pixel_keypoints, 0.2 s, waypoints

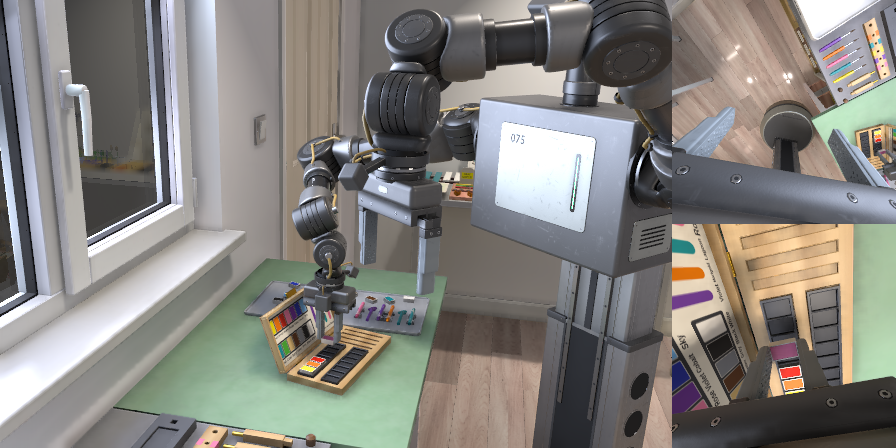R -16 256 1530, -2 96 29, 91 13 -39, 30. L 76 57 848, -2 96 29, -53 -25 81, 110. Base. Camera 756, 2 -96 -29

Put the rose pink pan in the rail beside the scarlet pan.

R487604487477674487495679488 L563428500 B500500500
